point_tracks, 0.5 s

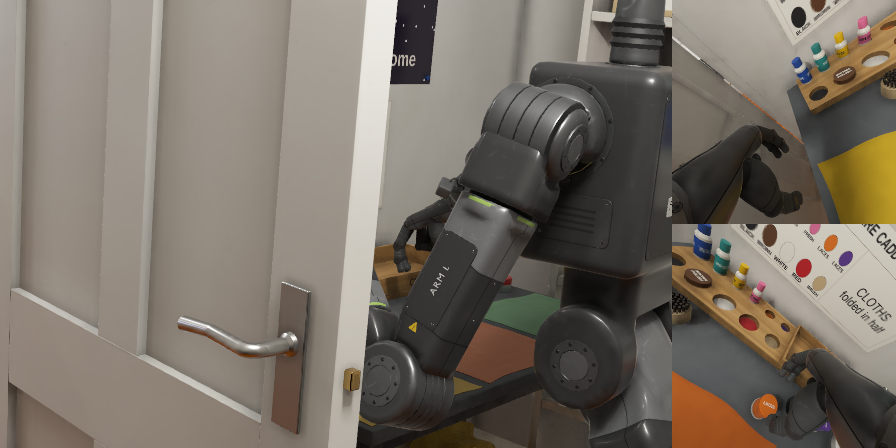R 150 80 1911, -9 98 20, -77 -19 60, 54, tips 15 12 125, 24 82 125, 7 82 125, -10 40 66, -22 39 60. L -124 123 1516, -8 98 20, 84 18 -51, 57, tips 15 -11 124, 24 -83 125, 6 -83 126, -10 -40 66, -21 -39 60. Base. Camera 537, 8 -98 -20
0: (426.7, 201.7, 1.887)
1: (437.0, 272.6, 1.889)
2: (402.7, 263.4, 1.934)
3: (0.015, 0.012, 0.125)
4: (0.024, 0.082, 0.125)
5: (0.007, 0.082, 0.125)
6: (-0.010, 0.040, 0.066)
7: (-0.022, 0.039, 0.060)
10: (252.8, 227.1, 1.492)
11: (269.1, 316.3, 1.496)
12: (225.3, 304.3, 1.536)
13: (0.015, -0.011, 0.124)
14: (0.024, -0.083, 0.125)
15: (0.006, -0.083, 0.126)
16: (-0.010, -0.040, 0.066)
17: (-0.021, -0.039, 0.060)
base: (0.000, 0.000, 0.000)

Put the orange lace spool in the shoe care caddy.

0: (427.2, 229.4, 1.896)
1: (437.8, 299.9, 1.898)
2: (403.5, 290.2, 1.943)
10: (252.7, 227.1, 1.492)
11: (269.0, 316.3, 1.497)
12: (225.2, 304.3, 1.536)
